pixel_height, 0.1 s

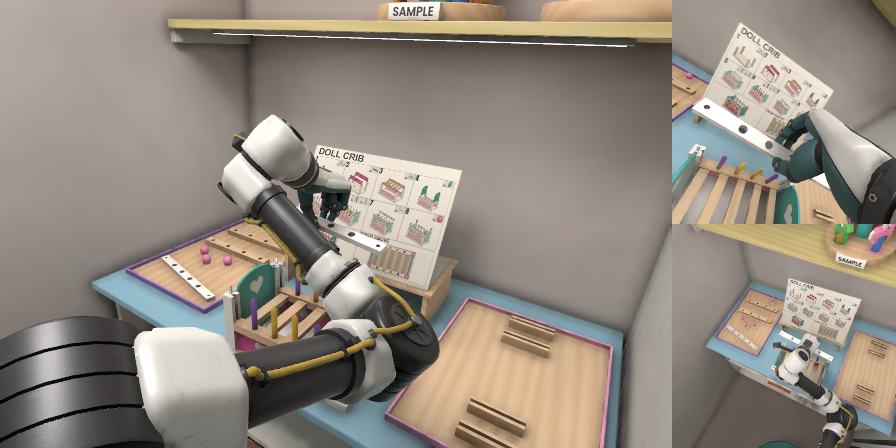R -17 307 727, 6 97 22, 61 -21 76, 18, tips 15 30 124, 24 63 126, 6 63 125, -10 43 56, -22 42 51. Base. Camera 601, 1 40 92, 100 -3 0

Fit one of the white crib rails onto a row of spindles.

R320219293500500500485t501511497i499495499m500494497r500499500l501499501 B473504496
